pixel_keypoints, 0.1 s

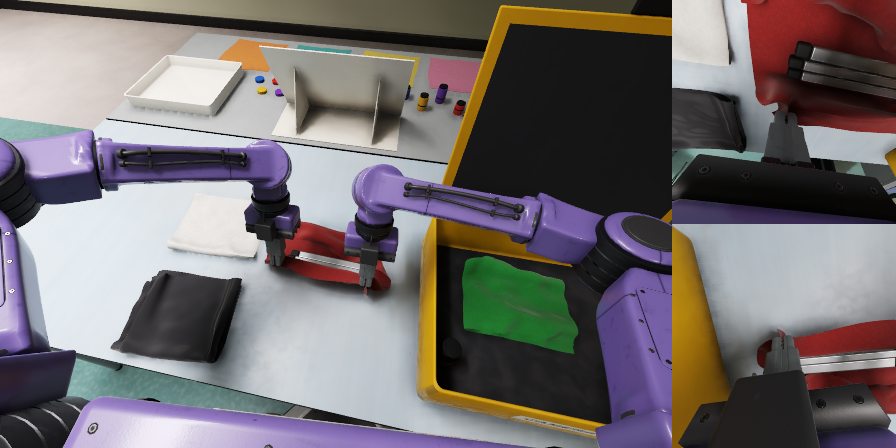R 63 111 617, -4 81 58, -98 -13 12, 2. L -124 69 630, -4 81 58, 98 15 -16, 2. Base. Head 6 54. Camera 643, 0 -58 -81

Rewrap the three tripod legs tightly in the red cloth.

R536497531533571516527569515 L441463533447539518440537517
